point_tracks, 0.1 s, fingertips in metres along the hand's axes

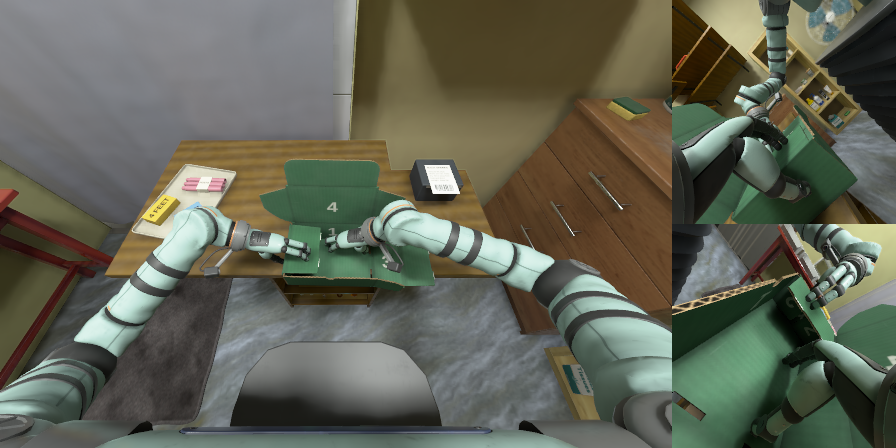R 30 70 600, -1 39 92, -99 -10 3, 81, tips 13 -7 102, 17 83 106, 3 90 105. L -101 82 528, 44 49 75, -90 21 38, 56, tips 13 -5 104, 18 -73 105, 4 -74 105. Base. Head 0 48. Camera 1317, 0 -54 -84
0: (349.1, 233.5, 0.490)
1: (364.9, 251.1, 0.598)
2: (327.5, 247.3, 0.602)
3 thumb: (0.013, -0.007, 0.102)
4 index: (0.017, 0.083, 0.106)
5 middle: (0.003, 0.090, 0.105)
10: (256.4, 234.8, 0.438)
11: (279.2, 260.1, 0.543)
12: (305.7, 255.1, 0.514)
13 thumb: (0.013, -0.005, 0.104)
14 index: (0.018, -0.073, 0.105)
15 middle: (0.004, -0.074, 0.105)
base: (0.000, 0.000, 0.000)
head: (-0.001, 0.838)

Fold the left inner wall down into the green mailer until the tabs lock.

0: (348.7, 235.4, 0.498)
1: (362.4, 252.1, 0.606)
2: (330.7, 249.2, 0.610)
3 thumb: (0.013, -0.006, 0.103)
4 index: (0.020, 0.074, 0.108)
10: (256.6, 234.7, 0.439)
11: (279.6, 259.9, 0.544)
12: (305.5, 255.1, 0.515)
14 index: (0.017, -0.072, 0.106)
15 middle: (0.004, -0.072, 0.105)
base: (0.000, 0.000, 0.001)
